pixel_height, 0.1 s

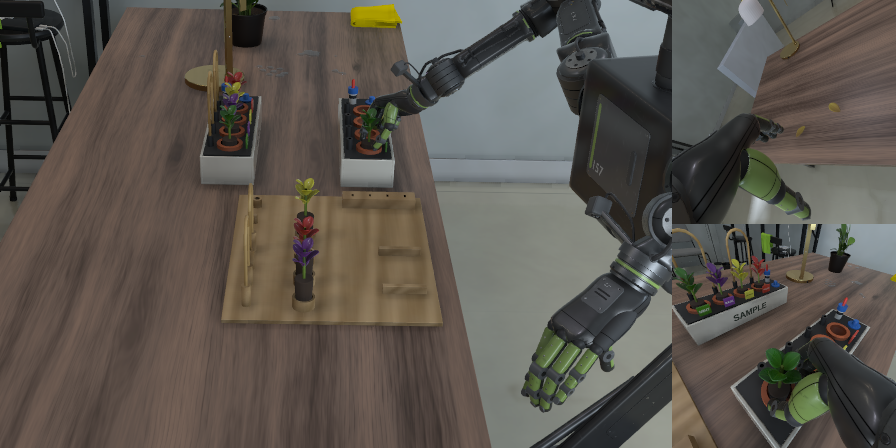R 100 918 2019, -45 86 -25, -46 2 89, 22, tips 15 20 125, 16 71 126, 6 44 66, -10 41 59, -22 41 53. L 302 749 980, -1 100 0, 87 1 49, 96, tips 15 12 123, 21 -106 124, 4 -106 125, -13 -107 122, -28 -104 102. Base. Camera 1008, 1 49 87, 100 -3 0

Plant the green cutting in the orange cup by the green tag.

R369138090500494500485t501507499i501493499m500501498r500500500l500500500 L569376259 B500500500
